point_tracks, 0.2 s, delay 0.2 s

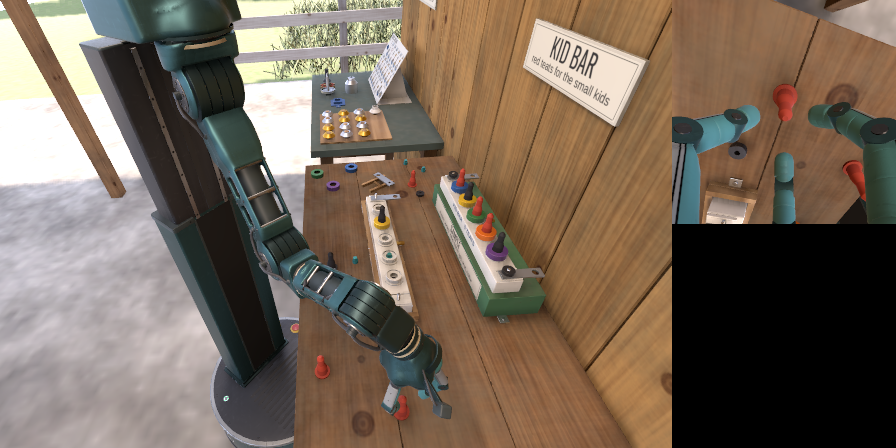R 127 304 646, 5 76 64, -98 -7 16, 48, tips 0 -32 152, 28 16 153, -29 16 153. Base. Camera 747, -5 -77 -64
0: (409.9, 354.3, 0.569)
1: (423.2, 391.3, 0.641)
2: (385.3, 385.8, 0.652)
3: (0.000, -0.032, 0.152)
4: (0.028, 0.016, 0.153)
5: (-0.029, 0.016, 0.153)
base: (0.000, 0.000, 0.000)

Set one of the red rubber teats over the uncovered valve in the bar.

0: (409.5, 357.4, 0.573)
1: (423.2, 394.1, 0.644)
2: (385.6, 388.7, 0.656)
4: (0.029, 0.016, 0.153)
5: (-0.029, 0.017, 0.153)
